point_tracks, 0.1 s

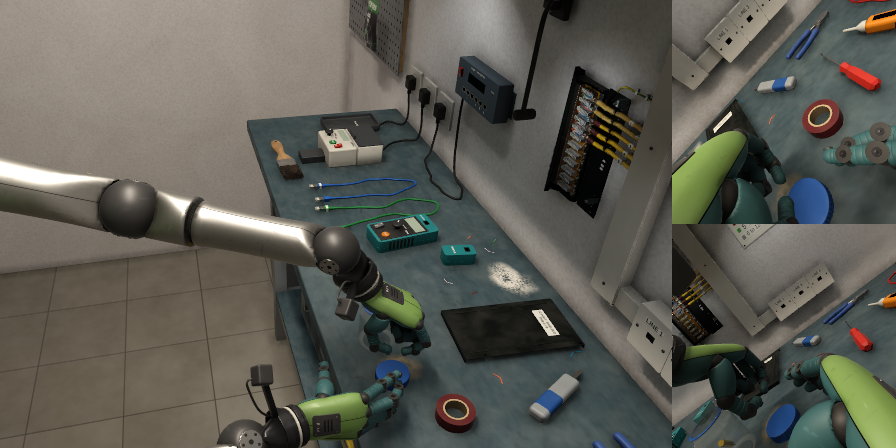R 36 234 950, 31 -31 90, 95 9 -29, 96, tips 15 -12 123, 21 106 124, 4 106 125, -13 107 122, -28 104 102. L 98 214 1000, -3 83 55, -100 -4 1, 5, tips 17 -33 106, 18 -62 108, 7 -44 74, -10 -40 66, -21 -39 60. Camera 784, 3 -83 -55
0: (334.6, 418.7, 0.842)
1: (323.3, 366.4, 0.967)
2: (394.6, 378.8, 0.933)
3: (0.015, -0.012, 0.123)
4: (0.021, 0.106, 0.124)
5: (0.004, 0.106, 0.125)
6: (-0.013, 0.107, 0.122)
7: (-0.028, 0.104, 0.102)
10: (401.0, 297.4, 0.934)
11: (387.1, 352.7, 1.000)
12: (402.2, 353.3, 1.000)
13: (0.017, -0.033, 0.106)
14: (0.018, -0.062, 0.108)
15: (0.007, -0.044, 0.074)
16: (-0.010, -0.040, 0.066)
17: (-0.021, -0.039, 0.060)

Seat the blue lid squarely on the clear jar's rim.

0: (337.9, 419.2, 0.851)
1: (326.4, 367.3, 0.976)
2: (397.1, 379.2, 0.941)
10: (401.1, 297.3, 0.934)
11: (387.1, 352.6, 1.000)
12: (402.3, 353.2, 1.000)
14: (0.018, -0.061, 0.108)
